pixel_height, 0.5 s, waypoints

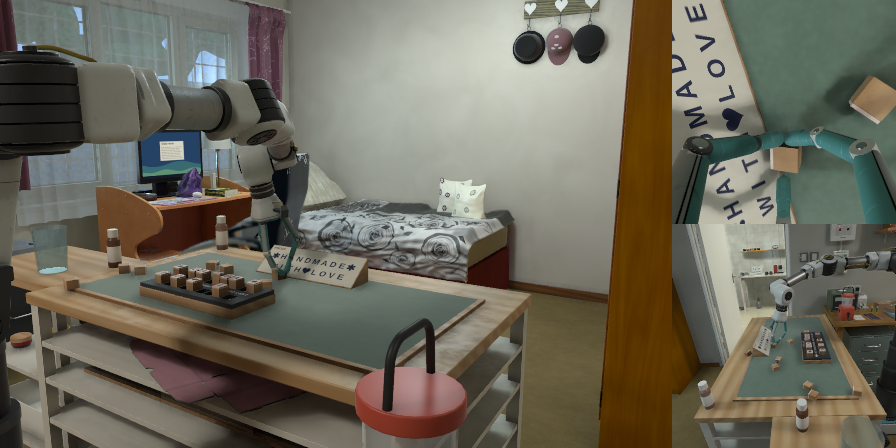R -138 360 1389, 20 97 16, -97 22 -12, 26, tips 0 -7 200, 6 3 200, -39 22 200. Base. Camera 398, 0 17 99, 100 0 0

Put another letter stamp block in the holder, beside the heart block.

R282273028500500500499t500500500i500500500m500500501 B500500500
